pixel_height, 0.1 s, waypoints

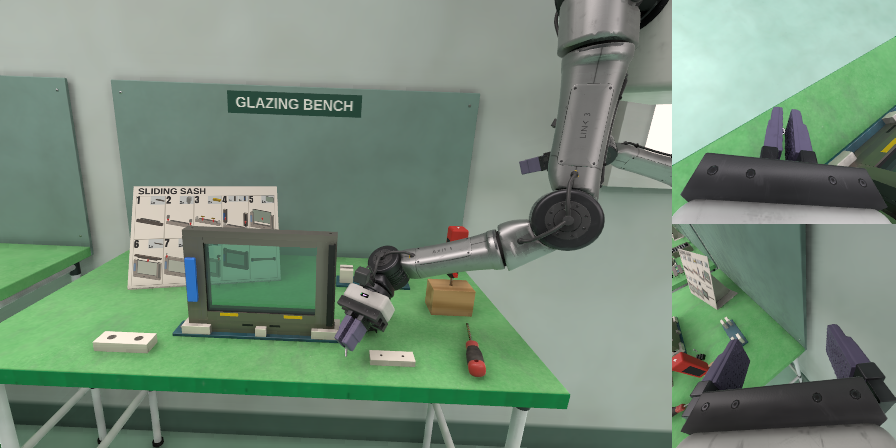R 579 89 1064, -76 34 55, 59 0 81, 94. L 34 390 592, -51 62 -59, -76 0 65, 8. Base. Camera 455, 1 26 96, 100 -4 0

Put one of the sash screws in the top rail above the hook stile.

R527165366499500499500 L345338068499500501492 B500500500
